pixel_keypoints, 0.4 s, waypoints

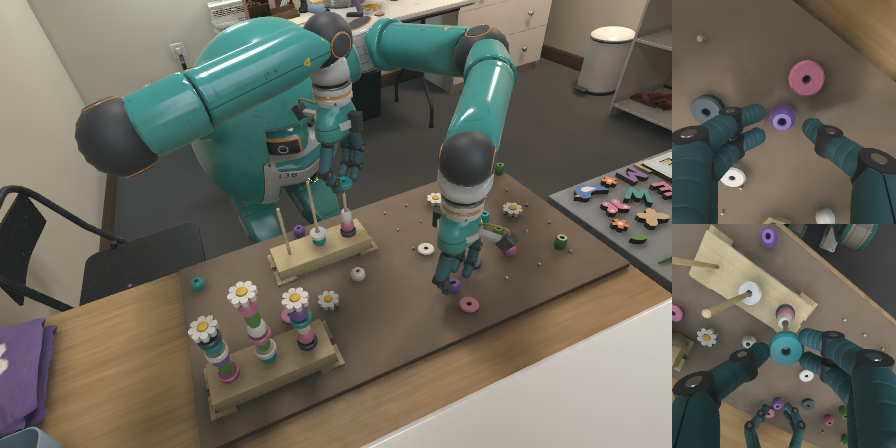R 11 -81 712, 10 75 66, 50 -61 61, 24, tips 0 -21 145, 12 21 147, -12 21 147. L 200 90 679, 12 75 65, -62 57 -54, 32, tips 0 25 146, 12 -24 147, -12 -24 146. Base. Camera 581, -12 -75 -65

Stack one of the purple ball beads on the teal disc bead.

R498358526501453530509439517t500505499i500497499m500497499 L621511520610599523620577512t500495500i500505500m500507500 B500500500
